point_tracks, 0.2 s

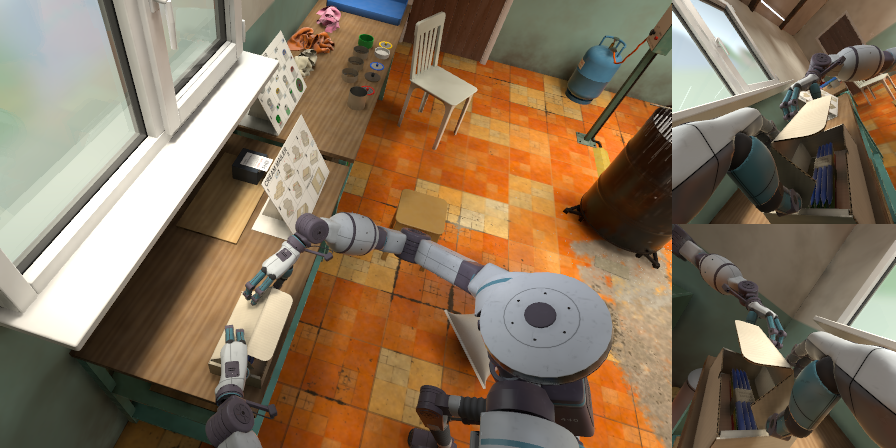R -222 215 1321, -47 80 37, -49 10 -86, 77, tips 22 9 153, 30 107 154, 6 107 154. L -276 359 1205, -21 10 97, 9 99 -9, 79, tips 21 -9 154, 30 -108 155, 6 -108 154. Base. Camera 1328, 13 -63 -77
0: (279.4, 263.1, 1.277)
1: (272.5, 289.4, 1.363)
2: (252.2, 297.1, 1.279)
3: (0.022, 0.009, 0.153)
4: (0.030, 0.107, 0.154)
5: (0.006, 0.107, 0.154)
10: (235.8, 360.2, 1.088)
11: (237.6, 369.5, 1.200)
12: (235.1, 333.5, 1.209)
13: (0.021, -0.009, 0.154)
14: (0.030, -0.108, 0.155)
15: (0.006, -0.108, 0.154)
base: (0.000, 0.000, 0.000)

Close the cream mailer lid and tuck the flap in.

0: (282.2, 256.7, 1.269)
1: (279.0, 283.1, 1.363)
2: (254.3, 291.7, 1.270)
3: (0.021, 0.002, 0.153)
4: (0.030, 0.114, 0.154)
5: (0.006, 0.113, 0.154)
10: (237.9, 360.4, 1.086)
11: (239.8, 372.5, 1.197)
12: (236.9, 331.3, 1.208)
13: (0.021, 0.000, 0.153)
14: (0.030, -0.114, 0.155)
15: (0.006, -0.113, 0.154)
